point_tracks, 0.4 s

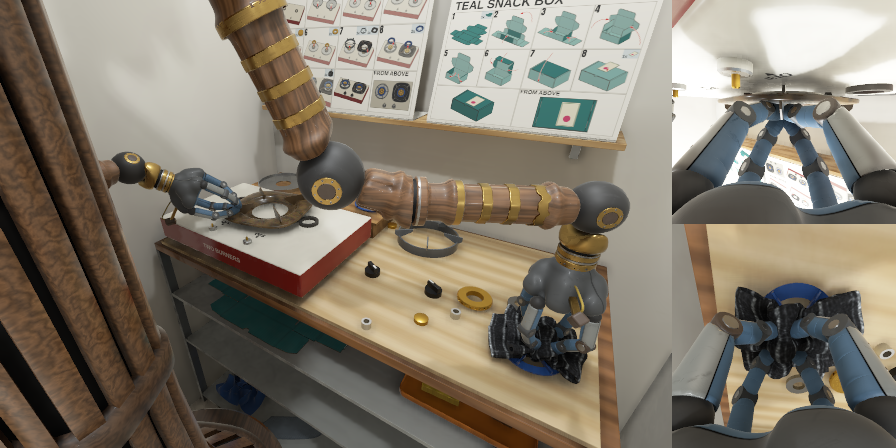R 406 223 657, 1 88 47, -36 -43 83, 22, tips 0 -21 176, 21 -1 176, -1 20 176, -21 -1 176. L -301 -53 1002, 80 32 50, -59 29 75, 0, tips 0 9 176, 10 -3 177, 0 -11 178, -10 0 178. Base. Camera 1362, -1 -88 -47
0: (562.4, 288.8, 0.601)
1: (553.2, 345.5, 0.640)
2: (534.5, 330.2, 0.675)
3: (0.000, -0.021, 0.176)
4: (0.021, -0.001, 0.176)
5: (-0.001, 0.020, 0.176)
6: (-0.021, -0.001, 0.176)
10: (192.5, 190.4, 0.941)
11: (232.4, 206.3, 1.009)
12: (234.8, 204.0, 0.994)
13: (0.000, 0.009, 0.176)
14: (0.010, -0.003, 0.177)
15: (0.000, -0.011, 0.178)
16: (-0.010, 0.000, 0.178)
base: (0.000, 0.000, 0.000)

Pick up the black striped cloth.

0: (565.0, 281.4, 0.594)
1: (551.9, 336.4, 0.639)
2: (539.6, 326.6, 0.661)
3: (0.000, 0.011, 0.152)
4: (-0.025, 0.000, 0.136)
5: (0.000, -0.027, 0.135)
6: (0.025, 0.000, 0.136)
10: (192.7, 190.4, 0.941)
11: (232.5, 206.4, 1.010)
12: (234.9, 204.2, 0.994)
13: (0.000, -0.023, 0.148)
14: (-0.038, -0.002, 0.130)
15: (0.004, 0.038, 0.132)
16: (0.040, -0.002, 0.126)
